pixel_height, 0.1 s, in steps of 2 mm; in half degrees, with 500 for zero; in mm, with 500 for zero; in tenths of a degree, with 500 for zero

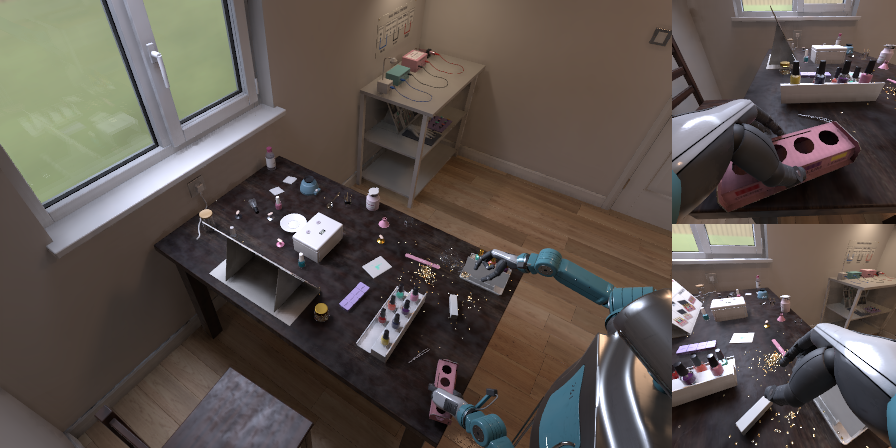R 507 1116 877, -62 77 -15, -23 0 97, 22, tips 15 21 125, 15 72 125, 6 44 74. L 341 1258 528, 20 77 61, 95 0 -31, 34, tips 15 -14 124, 15 -81 125, 6 -44 68. Base. Camera 2058, 0 71 71, 100 0 0

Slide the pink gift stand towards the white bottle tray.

R480272471500500500499t500500500i499500500m500500500 L446377400500507500485t500488499i501512499m500500497 B500500500
